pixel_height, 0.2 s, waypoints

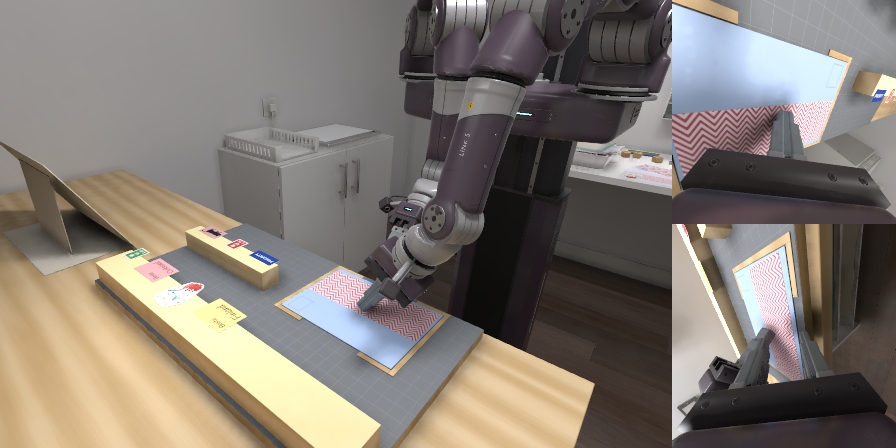R 105 380 628, -49 66 -57, 43 75 50, 44. L 61 401 558, -45 83 32, -64 -55 54, 0. Base. Camera 438, 1 42 91, 100 -2 0

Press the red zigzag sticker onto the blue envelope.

R368261077500500500500 L367301035500500500500 B500500500
